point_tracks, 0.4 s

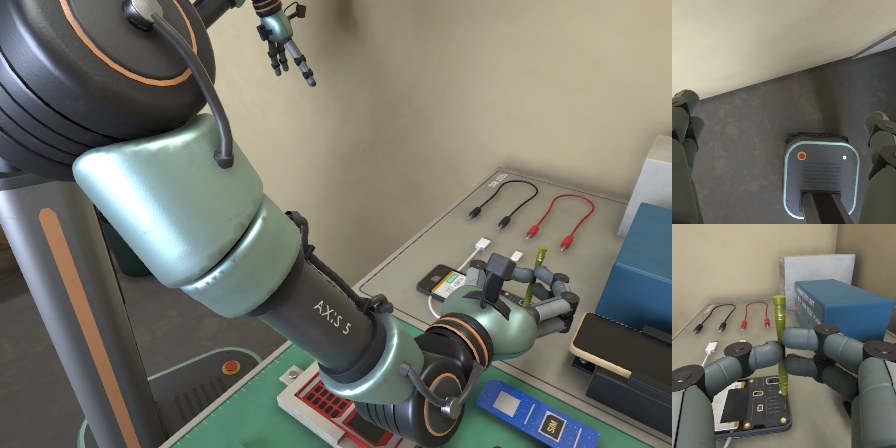R 229 59 509, 72 -33 61, 69 36 -63, 0, tips 0 -10 130, 12 6 131, -12 7 131. L -97 -357 1063, 31 69 65, 54 44 -72, 126, tips 0 75 145, 12 -74 147, -12 -74 147. Base. Camera 398, 0 -86 -51
0: (480.6, 324.7, 0.436)
1: (527.5, 271.2, 0.515)
2: (544.6, 278.8, 0.502)
3: (0.000, -0.010, 0.130)
4: (0.012, 0.006, 0.131)
5: (-0.012, 0.007, 0.131)
10: (274.2, 22.9, 0.985)
11: (309.5, 79.0, 1.011)
12: (280.2, 67.0, 1.116)
13: (0.000, 0.075, 0.145)
14: (0.012, -0.074, 0.147)
15: (-0.012, -0.074, 0.147)
base: (0.000, 0.000, 0.000)

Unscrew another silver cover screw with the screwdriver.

0: (435.1, 285.1, 0.488)
1: (531.8, 271.6, 0.514)
2: (541.3, 282.2, 0.497)
3: (0.000, 0.006, 0.121)
4: (0.012, -0.012, 0.116)
5: (-0.012, -0.012, 0.115)
10: (273.9, 22.9, 0.985)
11: (309.2, 78.9, 1.011)
12: (279.9, 67.0, 1.116)
